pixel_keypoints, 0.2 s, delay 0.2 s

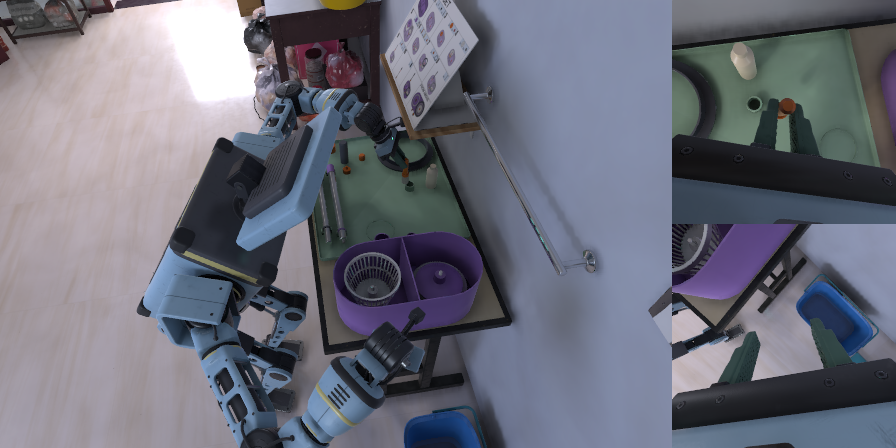R 147 295 1029, 23 32 92, 89 31 -33, 60. L 228 -205 1517, 61 61 51, -26 76 -59, 15. Base. Camera 1959, -7 -63 -77

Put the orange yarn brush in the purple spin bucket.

R557686500 L540368456558417453560410447 B500500500
